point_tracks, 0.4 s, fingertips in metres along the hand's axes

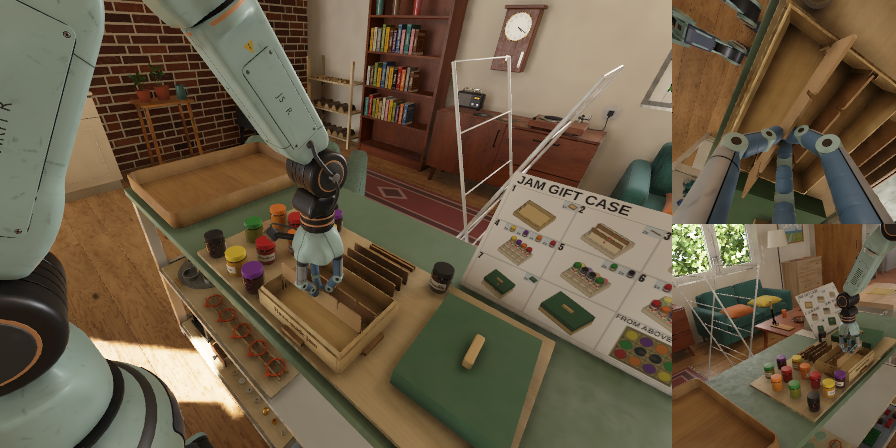R -36 128 600, -2 85 52, 68 -37 63, 0, tips 0 -9 146, 5 4 146, -5 4 146. Base. Camera 533, 4 -84 -55
0: (316.6, 237.4, 0.537)
1: (313.6, 289.5, 0.594)
2: (320.8, 284.5, 0.606)
3 thumb: (0.000, -0.009, 0.146)
4 index: (0.005, 0.004, 0.146)
5 middle: (-0.005, 0.004, 0.146)
base: (0.000, 0.000, 0.000)

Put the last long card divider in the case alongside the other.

0: (318.4, 241.7, 0.537)
1: (309.4, 295.7, 0.588)
2: (325.9, 284.0, 0.616)
3 thumb: (0.000, 0.015, 0.130)
4 index: (-0.019, -0.014, 0.124)
5 middle: (0.021, -0.014, 0.123)
